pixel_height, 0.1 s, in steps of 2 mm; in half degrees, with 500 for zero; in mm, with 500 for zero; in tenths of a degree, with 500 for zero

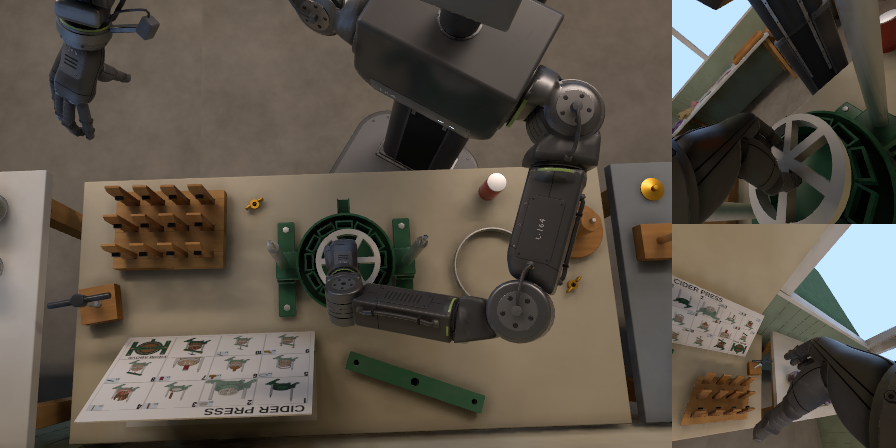R -334 775 342, 0 100 0, -50 0 -87, 81, tips 13 -10 103, 18 89 104, 3 90 105, -11 90 102, -24 88 86. L 24 1179 175, 1 100 0, 5 0 -100, 18, tips 12 -18 104, 13 -58 105, 5 -38 53, -9 -36 47, -18 -35 43. Base. Camera 2048, 0 98 21, 100 0 0

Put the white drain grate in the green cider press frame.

R105104637 L345257425501502501485t502484497i501515496m500500500r500500500l500500500
